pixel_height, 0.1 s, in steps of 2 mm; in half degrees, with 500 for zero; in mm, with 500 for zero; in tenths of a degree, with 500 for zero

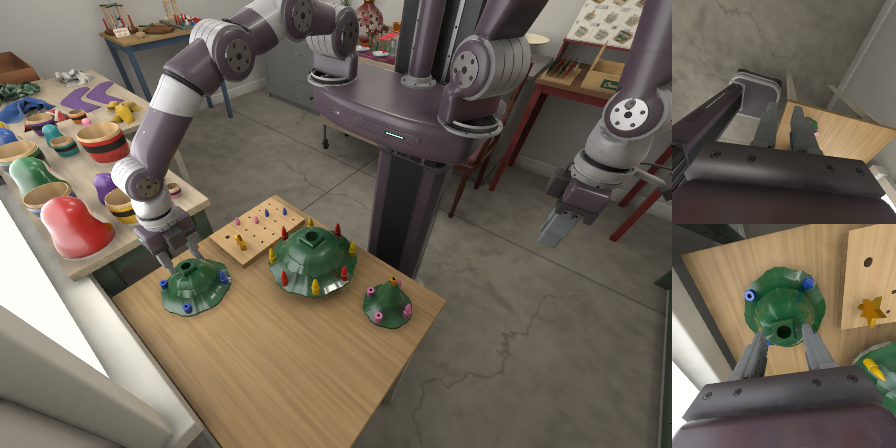R -343 541 429, 0 100 -1, 64 1 77, 50. L 381 378 363, -1 100 1, -57 1 -82, 22. Base. Camera 1429, 1 70 71, 100 -1 0

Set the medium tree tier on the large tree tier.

R182261441500499500500 L550233525 B500500500
